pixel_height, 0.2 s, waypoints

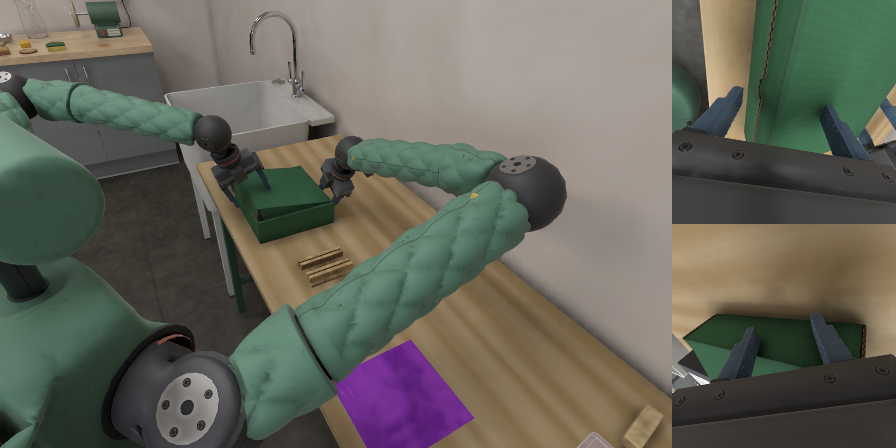R -9 656 986, -31 89 34, 43 45 -78, 60. L -220 606 915, 32 93 17, 83 -36 43, 89. Base. Camera 702, 2 61 79, 100 -3 0

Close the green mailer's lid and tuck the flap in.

R326195046 L250198080500500501499 B500500500
